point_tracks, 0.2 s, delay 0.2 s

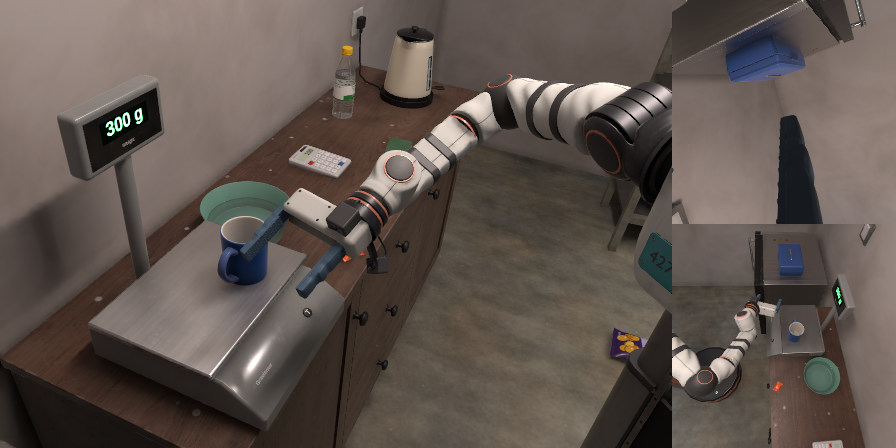R -44 80 747, -62 70 -35, 76 42 -50, 96. Camera 780, 6 -80 -59
0: (357.2, 220.2, 0.790)
1: (270.7, 263.9, 0.777)
2: (335.1, 305.7, 0.718)

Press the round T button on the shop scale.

0: (378.5, 248.4, 0.878)
1: (299.7, 264.4, 0.918)
2: (322.8, 311.4, 0.828)
